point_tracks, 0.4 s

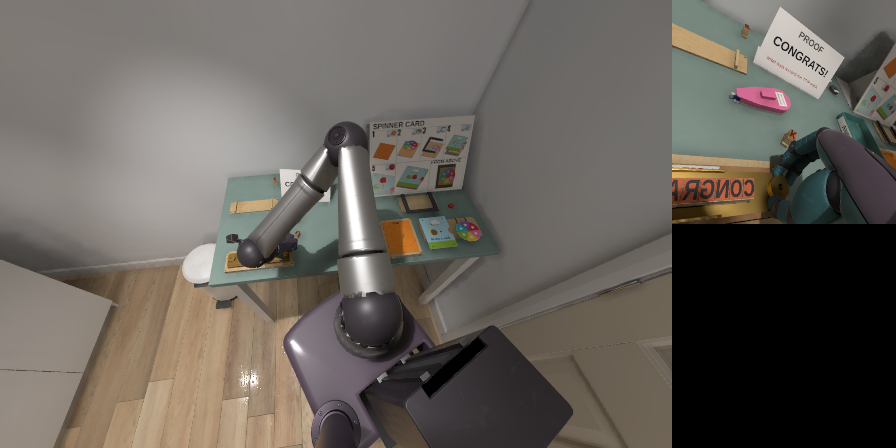R -185 97 834, -1 56 83, 38 -77 52, 17, tips 14 30 124, 24 62 125, 5 61 125, -10 43 56, -22 42 51. Base. Head -32 56. Camera 790, 0 -56 -83
0: (276.2, 232.8, 0.734)
1: (280.3, 254.8, 0.824)
2: (285.4, 246.2, 0.844)
3: (0.014, 0.030, 0.124)
4: (0.024, 0.062, 0.125)
5: (0.005, 0.061, 0.125)
6: (-0.010, 0.043, 0.056)
7: (-0.022, 0.042, 0.051)
base: (0.000, 0.000, 0.000)
head: (-0.562, 0.976)

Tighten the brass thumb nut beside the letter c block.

0: (276.1, 233.0, 0.736)
1: (279.9, 250.9, 0.835)
2: (286.2, 250.3, 0.836)
3: (0.017, 0.050, 0.118)
4: (0.023, 0.055, 0.123)
5: (0.006, 0.053, 0.121)
6: (-0.011, 0.043, 0.056)
7: (-0.021, 0.041, 0.051)
